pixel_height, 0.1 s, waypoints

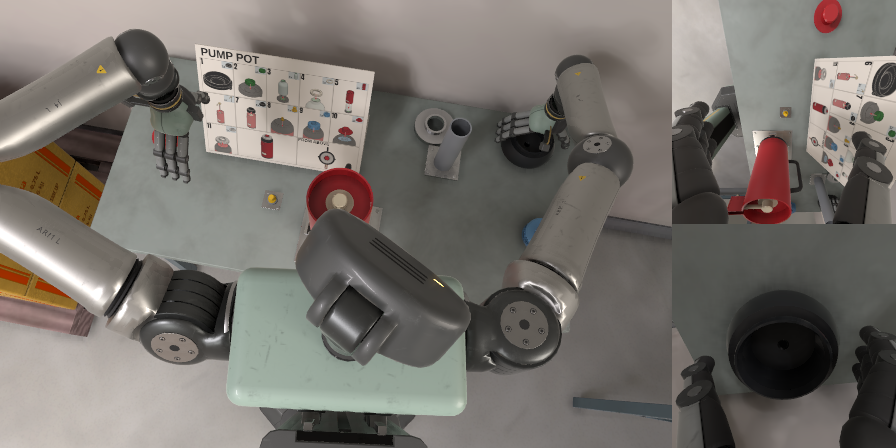R 525 1184 607, -2 100 0, -98 -2 22, 126, tips 0 -89 137, 23 87 138, 0 87 139, -23 87 138. L -289 890 461, 0 100 1, 26 -1 96, 126, tips 0 87 137, 23 -86 139, 0 -86 139, -23 -86 139. Base. Camera 1225, 0 95 30, 100 0 0

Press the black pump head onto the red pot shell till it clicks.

R528141025499500497500t500500500i500500500m500501500r500500500 L190136334500501499500t500501500i500500499m500500500r500499500 B499501500
